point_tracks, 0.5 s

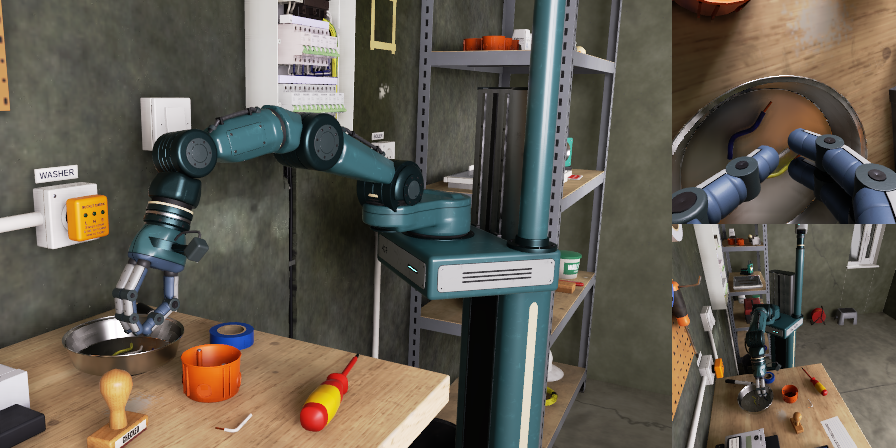R -246 126 833, -20 96 -19, -61 -27 -75, 5, tips 0 -10 121, 10 9 123, -10 9 124. Camera 352, 1 -98 -20
0: (163.6, 231.5, 0.855)
1: (147.7, 324.8, 0.842)
2: (131.5, 321.7, 0.824)
3: (0.000, -0.010, 0.121)
4: (0.010, 0.009, 0.123)
5: (-0.010, 0.009, 0.124)

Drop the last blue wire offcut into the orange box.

0: (165.3, 234.9, 0.858)
1: (149.8, 327.7, 0.850)
2: (137.9, 326.2, 0.825)
3: (0.000, -0.011, 0.122)
4: (0.010, 0.010, 0.124)
